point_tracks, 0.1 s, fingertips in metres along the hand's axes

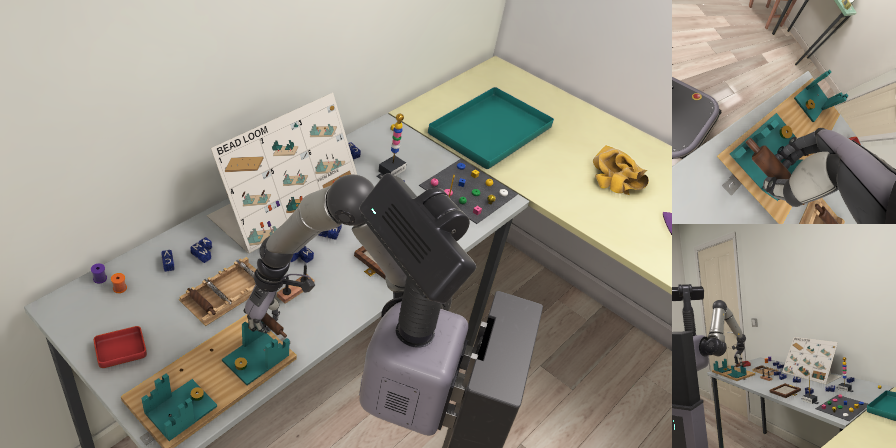R -148 220 1661, 19 52 83, -69 67 -26, 17, tips 13 24 104, 20 53 106, 5 54 105, -8 36 47. Base. Camera 2210, 7 -73 -68
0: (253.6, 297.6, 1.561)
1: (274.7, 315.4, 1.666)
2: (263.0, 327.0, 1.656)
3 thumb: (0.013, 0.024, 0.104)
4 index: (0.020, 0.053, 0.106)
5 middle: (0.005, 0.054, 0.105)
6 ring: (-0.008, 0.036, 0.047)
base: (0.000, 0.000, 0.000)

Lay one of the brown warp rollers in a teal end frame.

0: (253.7, 304.8, 1.570)
1: (273.0, 323.5, 1.673)
2: (266.1, 330.5, 1.668)
3 thumb: (0.014, 0.036, 0.101)
4 index: (0.019, 0.047, 0.104)
5 middle: (0.005, 0.049, 0.103)
6 ring: (-0.008, 0.035, 0.047)
